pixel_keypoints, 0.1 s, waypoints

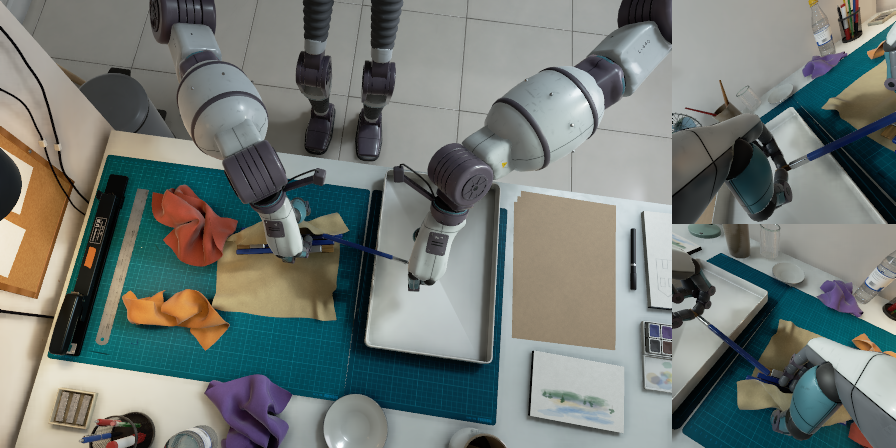R -67 3 1027, 23 -13 96, -7 99 15, 41, tips 21 29 153, 30 89 154, 6 91 154. L 164 87 1008, 0 29 96, 18 -94 28, 0, tips 24 -48 133, 28 -67 135, 9 -55 79. Base. Camera 1038, 1 -29 -96

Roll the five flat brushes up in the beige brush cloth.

R448510502468482504466515501t501510498i500493499m500495499 L595543499584557499582571499t501494497i501506497m500501500 B500500500
